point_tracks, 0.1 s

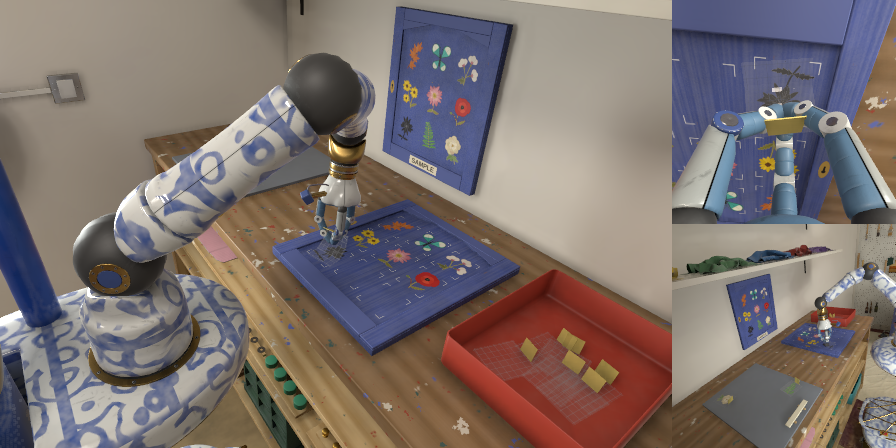R -5 31 967, -12 89 44, -18 -46 87, 0, tips 0 -7 145, 6 1 146, -7 4 145. Base. Camera 593, 3 -85 -53
0: (339.8, 186.8, 0.914)
1: (333.7, 239.0, 0.958)
2: (332.1, 234.6, 0.975)
3: (0.000, -0.007, 0.145)
4: (0.006, 0.001, 0.146)
5: (-0.007, 0.004, 0.145)
base: (0.000, 0.000, 0.000)

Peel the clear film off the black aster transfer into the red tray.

0: (333.7, 186.1, 0.895)
1: (332.4, 239.6, 0.943)
2: (330.7, 229.7, 0.976)
3: (0.000, 0.010, 0.134)
4: (-0.020, -0.011, 0.126)
5: (0.017, -0.010, 0.126)
